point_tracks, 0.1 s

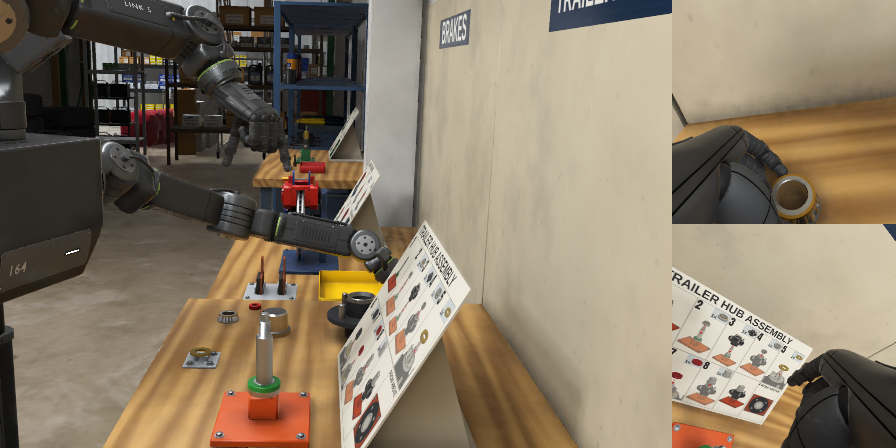R -115 -89 1075, -3 98 21, 93 10 -35, 61, tips 13 -11 103, 13 89 104, 5 36 63, -9 34 56, -18 32 50. L 182 204 1546, 13 93 -34, -96 4 -28, 31, tips 13 -9 105, 13 -69 105, 5 -36 62, -8 -34 56, -18 -33 50. Base. Camera 1368, 2 -98 -21
0: (256.6, 77.8, 1.050)
1: (231.7, 159.8, 1.089)
2: (281.1, 163.8, 1.060)
3: (0.013, -0.011, 0.103)
4: (0.013, 0.089, 0.104)
5: (0.005, 0.036, 0.063)
6: (-0.009, 0.034, 0.056)
7: (-0.018, 0.032, 0.050)
10: (412.2, 265.8, 1.587)
11: (410.7, 321.1, 1.539)
12: (433.1, 319.4, 1.553)
13: (0.013, -0.009, 0.105)
14: (0.013, -0.069, 0.105)
15: (0.005, -0.036, 0.062)
16: (-0.008, -0.034, 0.056)
17: (-0.018, -0.033, 0.050)
base: (0.000, 0.000, 0.000)

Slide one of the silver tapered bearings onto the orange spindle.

0: (256.5, 77.8, 1.050)
1: (231.7, 159.8, 1.089)
2: (281.1, 163.8, 1.060)
3: (0.013, -0.010, 0.103)
10: (412.2, 265.8, 1.587)
11: (411.9, 321.0, 1.540)
12: (431.9, 319.5, 1.552)
13: (0.013, -0.013, 0.105)
14: (0.013, -0.064, 0.105)
17: (-0.017, -0.032, 0.050)
